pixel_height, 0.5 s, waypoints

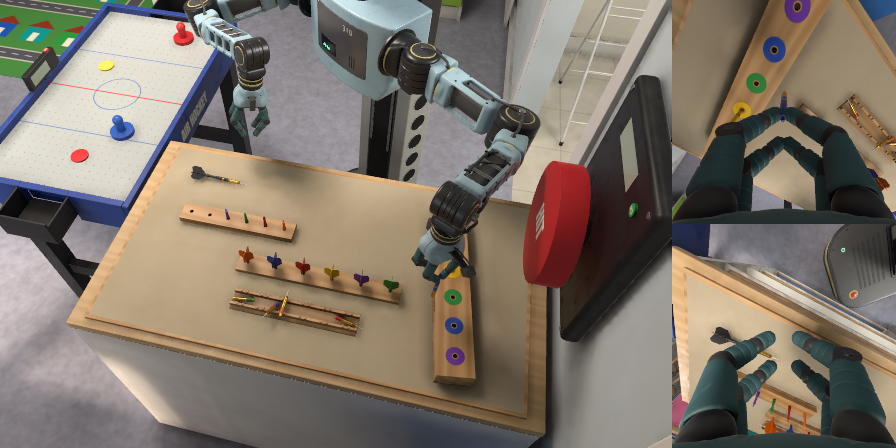R -234 1020 1054, -15 98 -12, 96 17 21, 16, tips 19 -16 131, 19 16 131, -19 16 131, -19 -16 131. L 202 957 575, -1 100 2, -89 0 -45, 0, tips 18 7 132, 19 -9 132, -19 -5 130, -19 5 130. Base. Camera 1142, 0 81 58, 100 0 0

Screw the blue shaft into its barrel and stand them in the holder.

R248126121500500500501t500501500i500500500m500500500r500500500 L455293179500447499500t500484492i500525486m500519489r500481489 B500500500
